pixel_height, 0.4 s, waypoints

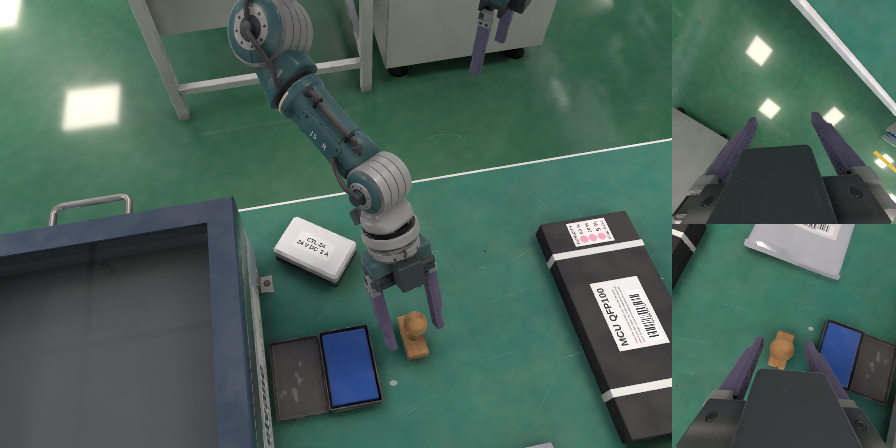R 73 704 253, 21 87 -45, -91 0 -42, 60. L 228 641 718, 0 100 0, -58 0 -81, 80. Camera 753, -4 86 51, 100 5 0

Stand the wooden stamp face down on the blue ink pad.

R413328050500500500452 L488050112
